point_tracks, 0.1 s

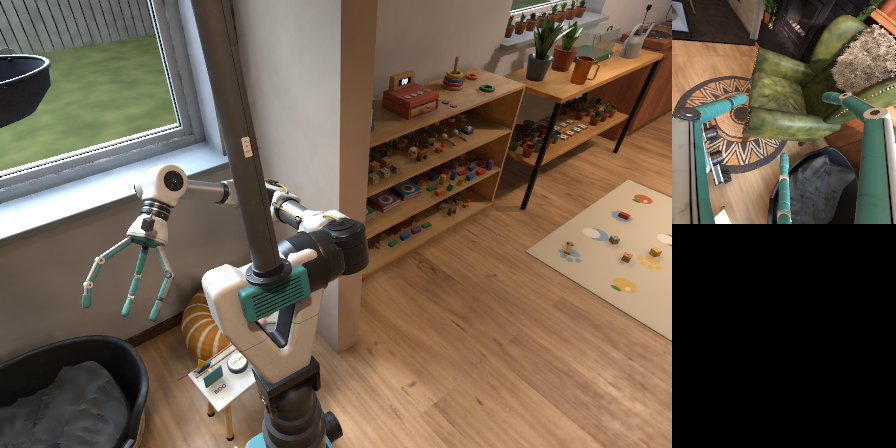R -439 178 886, -18 93 -31, -97 -12 19, 129, tips 0 -70 200, 62 36 200, -62 36 200. Base. Camera 1726, 0 -78 -63
0: (140.7, 253.4, 0.923)
1: (154.4, 315.0, 0.872)
2: (91.0, 303.3, 0.900)
3: (0.000, -0.070, 0.200)
4: (0.062, 0.036, 0.200)
5: (-0.062, 0.036, 0.200)
base: (0.000, 0.000, 0.000)

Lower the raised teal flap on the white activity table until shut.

0: (160.0, 266.4, 1.005)
1: (162.0, 320.0, 0.930)
2: (116.1, 312.1, 0.973)
3: (0.000, -0.059, 0.200)
4: (0.053, 0.030, 0.200)
5: (-0.053, 0.030, 0.200)
